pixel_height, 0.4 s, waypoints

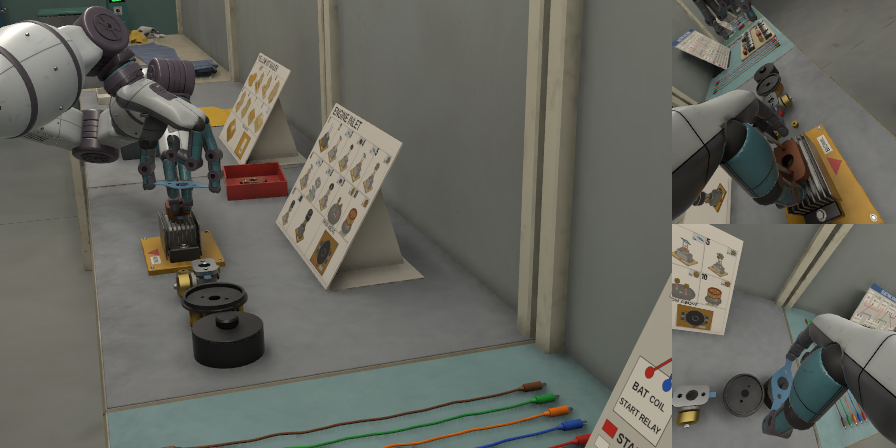R -258 374 1375, 0 100 1, 97 0 -24, 63, tips 21 1 153, 21 113 155, 9 56 78. L -335 503 1720, 1 100 -1, -29 1 96, 77, tips 21 -10 153, 34 -107 155, 9 -107 154. Base. Camera 628, -1 31 95, 100 3 0

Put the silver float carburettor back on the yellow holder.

R181179254500500500485t500508501i500491501m500500500 L173159201500500500503t500502500i500498500m500498500 B500500500
